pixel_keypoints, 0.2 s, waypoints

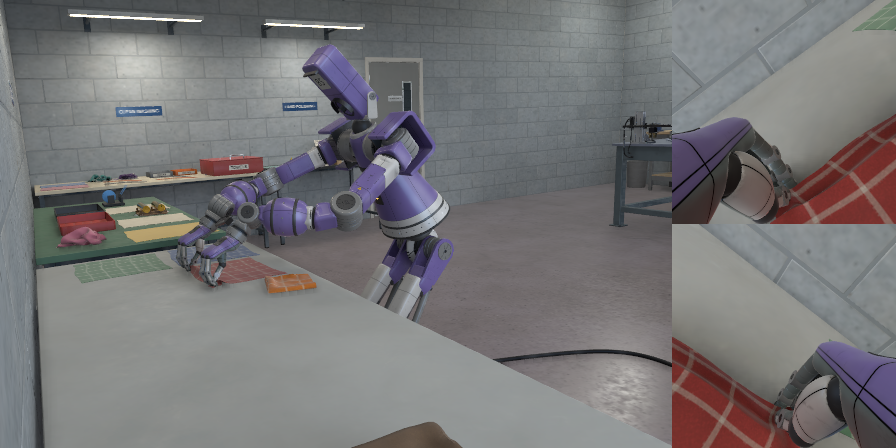R -478 140 1810, -5 99 12, -85 2 -53, 0, tips 15 49 120, 21 58 126, 4 55 125, -13 50 122. L -364 169 1627, -5 99 12, 85 -2 53, 0, tips 13 -49 120, 23 -54 124, 4 -56 124, -13 -51 122. Base. Camera 1257, -5 -98 -18

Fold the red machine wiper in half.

R358499502358552500352552500t505522488i499477490m501490495r500500500 L381513501382573499375572498t507480489i497517492m501509496r500500500 B500501500
